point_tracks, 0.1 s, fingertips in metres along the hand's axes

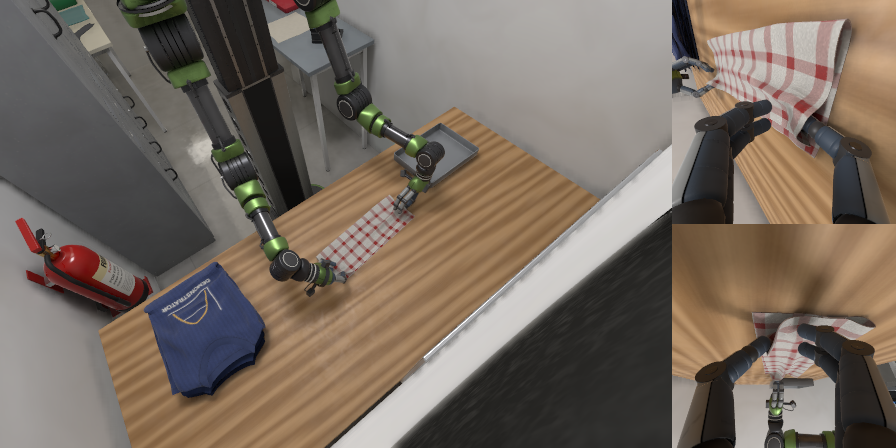R 3 163 1092, 44 4 90, -79 -46 40, 30, tips 0 -24 146, 12 23 147, -12 23 146. L 251 -60 1204, -50 79 36, 57 -1 82, 27, tips 0 23 146, 12 -21 146, -12 -22 146. Base. Camera 1049, -8 -52 -85
0: (319.5, 273.3, 0.984)
1: (341.7, 273.3, 1.082)
2: (330.4, 266.0, 1.102)
3 thumb: (0.000, -0.024, 0.146)
4 index: (0.012, 0.023, 0.147)
5 middle: (-0.012, 0.023, 0.146)
10: (418.5, 181.6, 1.161)
11: (402.4, 207.7, 1.223)
12: (397.5, 207.4, 1.184)
13 thumb: (0.000, 0.023, 0.146)
14 index: (0.012, -0.021, 0.146)
15 middle: (-0.012, -0.022, 0.146)
base: (0.000, 0.000, 0.000)

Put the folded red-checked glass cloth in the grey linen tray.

0: (319.5, 274.2, 0.979)
1: (341.7, 274.0, 1.077)
2: (330.6, 266.8, 1.096)
3 thumb: (0.000, -0.023, 0.146)
5 middle: (-0.012, 0.022, 0.146)
10: (419.5, 180.4, 1.160)
11: (403.2, 206.6, 1.222)
12: (398.5, 206.2, 1.184)
13 thumb: (0.000, 0.022, 0.146)
15 middle: (-0.012, -0.022, 0.147)
